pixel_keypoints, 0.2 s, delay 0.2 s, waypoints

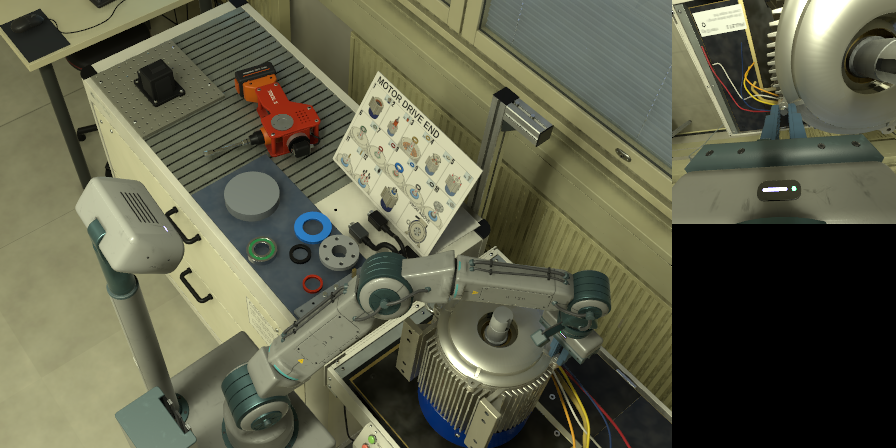R 436 256 1611, -2 60 80, -57 -66 48, 12. Base. Camera 1798, 2 -59 -81

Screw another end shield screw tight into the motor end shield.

R735647500724699502716688498 B500500501
